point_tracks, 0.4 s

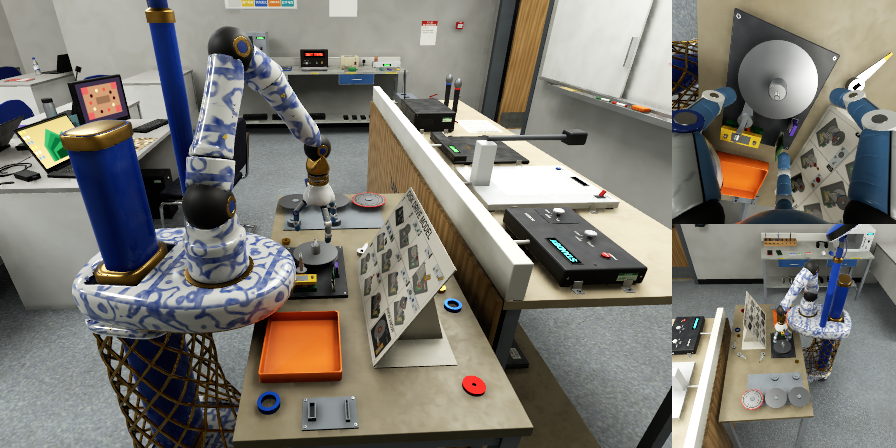R -49 13 1201, 0 88 48, 99 6 -11, 114, tips 0 -66 146, 56 32 147, -56 32 146. Base. Camera 1512, 0 -88 -47
0: (317.7, 190.8, 1.144)
1: (296.9, 226.0, 1.209)
2: (340.7, 228.6, 1.194)
3: (0.000, -0.066, 0.146)
4: (0.056, 0.032, 0.147)
5: (-0.056, 0.032, 0.146)
base: (0.000, 0.000, 0.000)

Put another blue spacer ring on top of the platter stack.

0: (342.3, 168.7, 1.065)
1: (324.1, 208.1, 1.128)
2: (360.6, 210.0, 1.115)
3: (0.000, -0.055, 0.147)
4: (0.039, 0.022, 0.147)
5: (-0.038, 0.022, 0.146)
